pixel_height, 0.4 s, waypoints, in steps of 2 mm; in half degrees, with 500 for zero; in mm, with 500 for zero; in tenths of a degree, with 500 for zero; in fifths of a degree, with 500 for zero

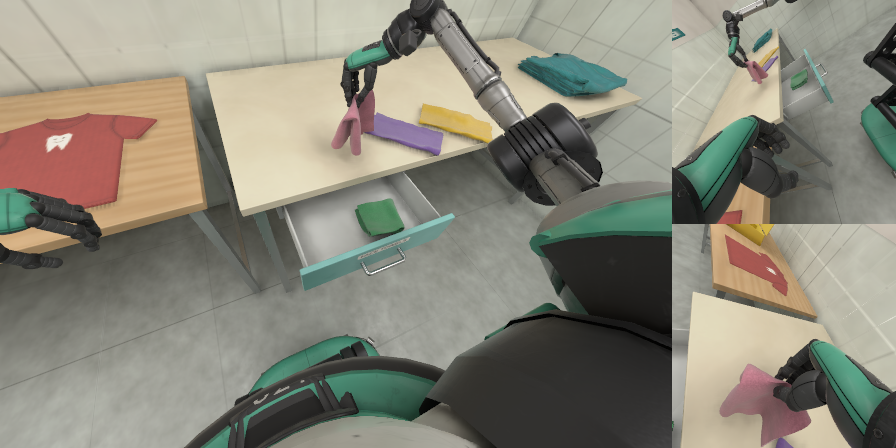R 62 302 586, -8 100 3, -96 -9 28, 2, tips 14 35 125, 21 53 126, 1 52 126, -13 47 121, -28 49 109. L -392 334 156, 9 100 4, -79 10 -60, 35, tips 15 -22 124, 21 -72 125, 4 -72 125, -12 -72 122, -28 -75 109. Base. Head -23 49. Camera 1265, 5 83 56, 100 -6 0

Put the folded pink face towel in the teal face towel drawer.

R348109484500475505498t505538481i498479490m504487494r500500500l500500500 L069251466501500500499t500500500m500499500r500500500l500500500 B500500500 E502500
